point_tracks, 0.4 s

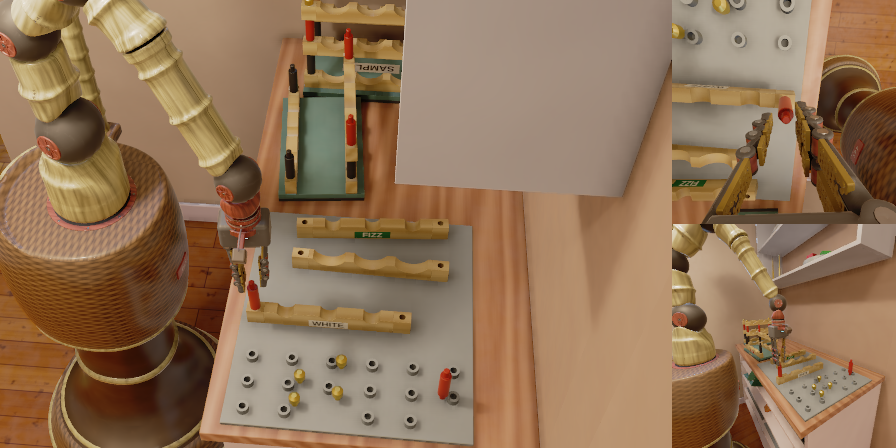R -163 104 1684, 2 65 76, -100 2 1, 28. Base. Camera 1484, -1 -65 -76
0: (245.4, 237.0, 1.593)
1: (263.7, 276.3, 1.684)
2: (238.7, 276.7, 1.684)
base: (0.000, 0.000, 0.000)

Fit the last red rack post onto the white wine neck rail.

0: (276.1, 239.1, 1.552)
1: (293.2, 279.4, 1.643)
2: (267.6, 279.8, 1.643)
